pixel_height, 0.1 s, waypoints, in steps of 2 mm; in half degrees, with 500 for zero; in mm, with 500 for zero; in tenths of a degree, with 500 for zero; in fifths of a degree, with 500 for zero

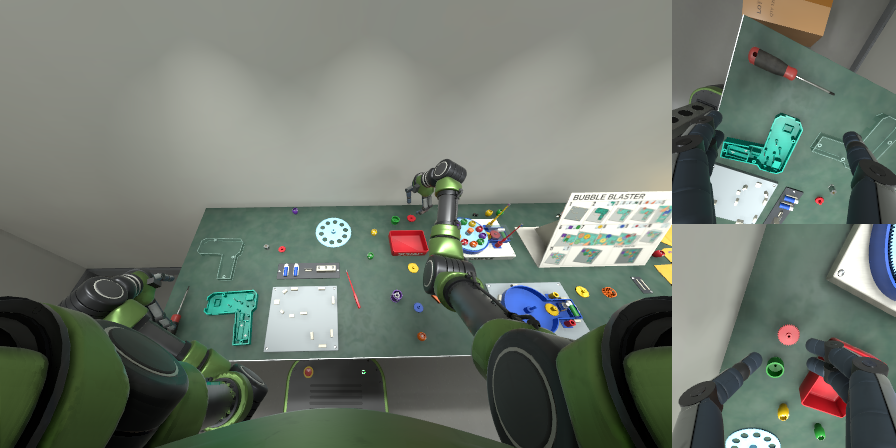R 329 716 605, 1 100 -2, 52 -2 -86, 48, tips 0 -33 146, 12 32 146, -12 32 147. L -481 651 191, 0 100 1, -34 -1 94, 126, tips 0 75 145, 12 -74 147, -12 -74 147. Base. Head 0 54. Camera 1565, 0 81 58, 100 0 0

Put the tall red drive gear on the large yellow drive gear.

R414205422t500500500i500500500m500501499 L167301457 B500500500 E499499
